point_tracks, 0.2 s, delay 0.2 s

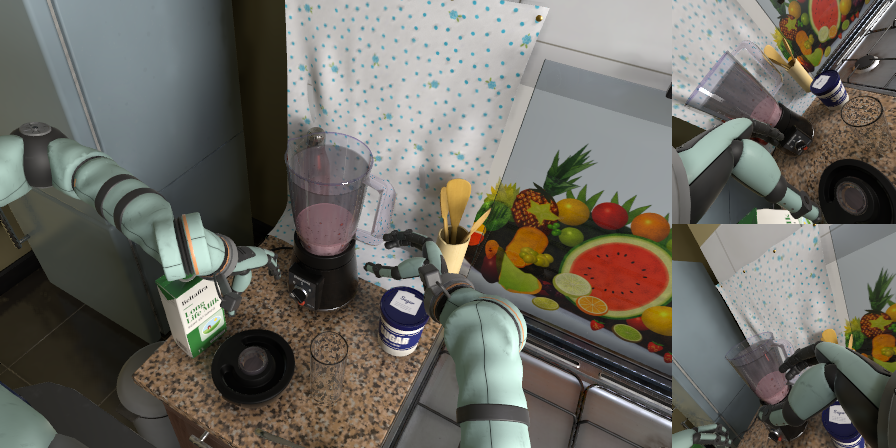R 65 42 707, -83 -7 56, 49 -58 65, 48, tips 13 9 104, 18 70 105, 3 70 105. L -131 108 795, -5 72 69, -60 53 -60, 81, tips 13 10 103, 17 -89 104, 4 -90 105. Camera 870, 5 -72 -69
0: (462.3, 262.3, 0.640)
1: (370.1, 267.8, 0.685)
2: (390.6, 238.1, 0.729)
3: (0.013, 0.009, 0.104)
4: (0.018, 0.070, 0.105)
5: (0.003, 0.070, 0.105)
10: (247.8, 238.3, 0.712)
11: (230.7, 310.6, 0.766)
12: (274.6, 272.0, 0.825)
13: (0.013, 0.010, 0.103)
14: (0.017, -0.089, 0.104)
15: (0.004, -0.090, 0.105)

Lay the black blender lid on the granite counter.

done
